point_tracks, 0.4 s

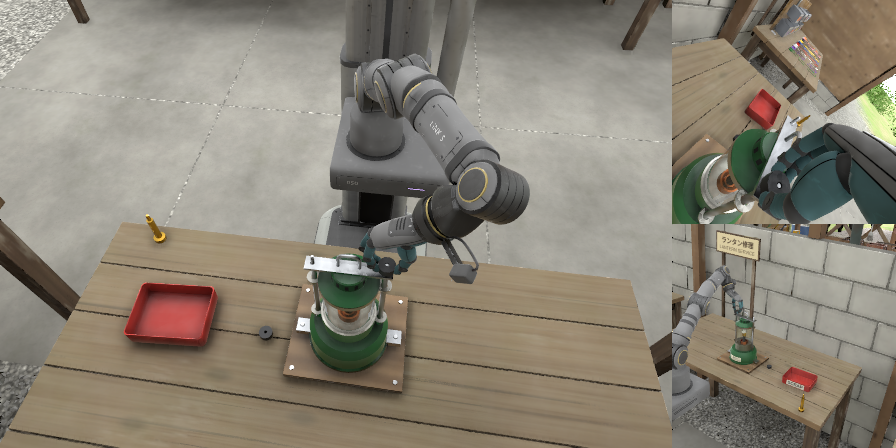R 77 64 670, 2 60 80, -96 -22 18, 19, tips 14 23 104, 18 54 105, 3 55 104. Base. Camera 868, -2 -60 -80
0: (392.5, 216.6, 0.574)
1: (398.3, 268.1, 0.666)
2: (373.1, 262.1, 0.673)
3: (0.014, 0.023, 0.104)
4: (0.018, 0.054, 0.105)
5: (0.003, 0.055, 0.104)
base: (0.000, 0.000, 0.000)

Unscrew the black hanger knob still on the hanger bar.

0: (392.6, 216.6, 0.574)
1: (393.3, 263.5, 0.671)
2: (378.0, 266.1, 0.669)
3: (0.014, 0.041, 0.098)
4: (0.017, 0.042, 0.101)
5: (0.003, 0.049, 0.102)
